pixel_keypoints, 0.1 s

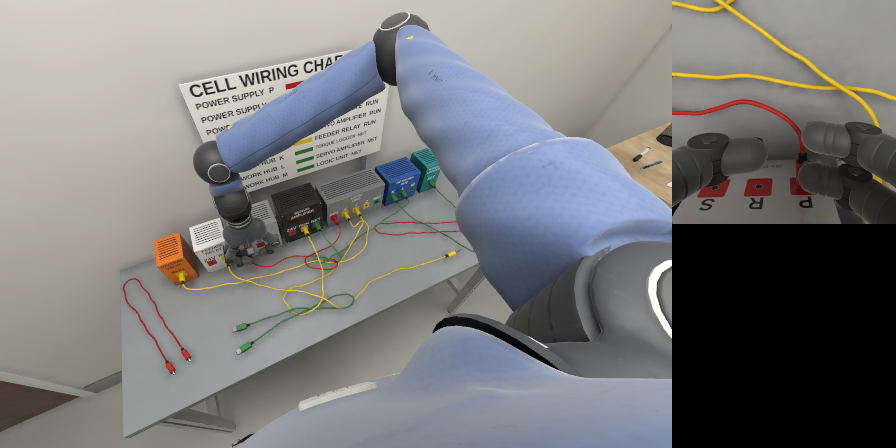R -245 98 866, -2 59 81, -94 27 -22, 21, tips 0 -23 159, 15 21 160, -15 21 160. Base. Head -26 52. Camera 830, 0 -62 -79

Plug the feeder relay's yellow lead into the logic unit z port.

R428508496444539496427545496t500499500i500501500m500501500 B500500500 E500500
